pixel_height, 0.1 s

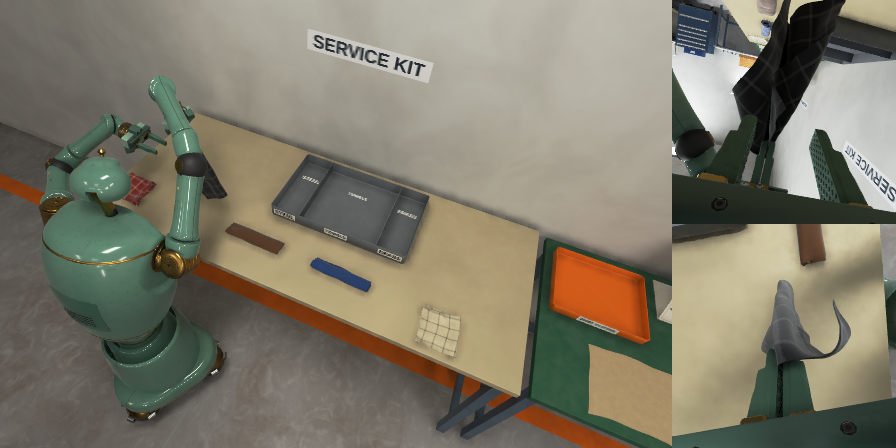R -466 949 1101, 25 96 -8, -32 0 -95, 2. L -624 1034 1167, 92 18 -35, 36 0 93, 48. Base. Camera 1287, 5 78 62, 100 -7 0

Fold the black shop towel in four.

R190142337500500500499 L164147255499508497497 B500500500
